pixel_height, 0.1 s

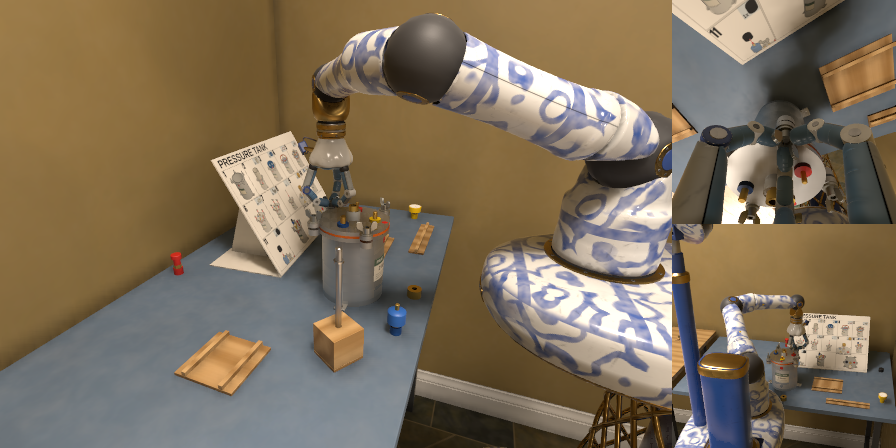R -9 282 789, 0 100 -1, 97 0 25, 11, tips 0 -12 132, 14 7 130, -9 7 129. Base. Camera 453, 0 38 93, 100 0 0

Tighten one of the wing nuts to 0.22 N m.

R330203174499482500502t500499500i502499500m501501500
